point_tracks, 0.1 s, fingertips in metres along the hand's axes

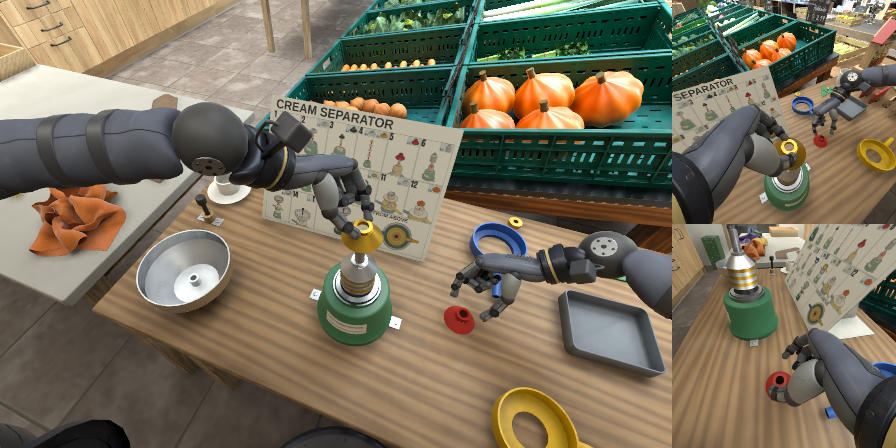R 256 149 597, -42 82 39, -68 -57 47, 31, tips 15 15 124, 15 78 126, 6 44 74, -10 40 66, -21 39 59. L 34 -3 449, 48 77 42, -57 64 -52, 11, tips 17 -28 124, 16 -64 125, 7 -45 63, -11 -43 56, -22 -42 51. Base. Head 9 50. Camera 1407, 0 -64 -77
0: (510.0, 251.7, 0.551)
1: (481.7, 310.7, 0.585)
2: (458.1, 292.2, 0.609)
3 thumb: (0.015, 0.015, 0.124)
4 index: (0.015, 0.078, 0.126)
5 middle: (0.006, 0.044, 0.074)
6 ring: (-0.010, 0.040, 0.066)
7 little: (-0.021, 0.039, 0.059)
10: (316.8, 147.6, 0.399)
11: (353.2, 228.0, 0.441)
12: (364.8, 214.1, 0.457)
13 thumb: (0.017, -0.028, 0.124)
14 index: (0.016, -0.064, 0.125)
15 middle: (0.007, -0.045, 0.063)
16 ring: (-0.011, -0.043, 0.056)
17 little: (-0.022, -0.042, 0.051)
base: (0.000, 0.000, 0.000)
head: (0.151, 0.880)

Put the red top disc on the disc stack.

0: (505.4, 257.6, 0.566)
1: (476.8, 313.8, 0.602)
2: (456.4, 297.7, 0.623)
3 thumb: (0.015, 0.019, 0.124)
4 index: (0.015, 0.072, 0.126)
7 little: (-0.022, 0.039, 0.059)
10: (317.2, 156.1, 0.410)
11: (354.9, 231.0, 0.456)
12: (362.1, 222.1, 0.466)
13 thumb: (0.018, -0.039, 0.121)
14 index: (0.017, -0.053, 0.122)
16 ring: (-0.010, -0.043, 0.056)
17 little: (-0.021, -0.041, 0.051)
head: (0.153, 0.880)
